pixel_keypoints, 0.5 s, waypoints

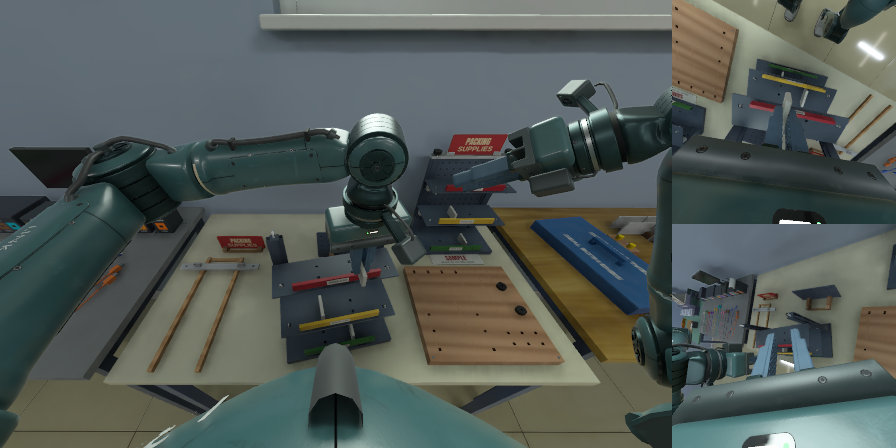R 209 -67 361, -61 17 77, 79 14 59, 20. L 42 71 389, -1 72 69, -98 14 -15, 6. Base. Head 0 42. Camera 640, 0 -74 -67

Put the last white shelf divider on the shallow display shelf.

R736389500624431499635440500 L532482499518562501530559498 B496516517
